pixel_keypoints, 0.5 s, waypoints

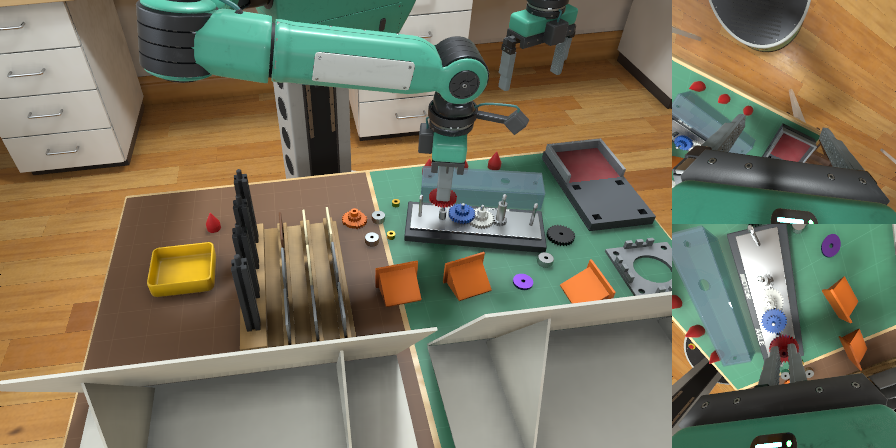R 174 -56 897, 4 73 68, -17 68 -72, 13. L 363 -277 1034, 4 73 68, 90 -32 29, 110. Camera 673, -5 -73 -68

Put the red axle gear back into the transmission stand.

R615357519607443513608455523 L706181500720264500664289500
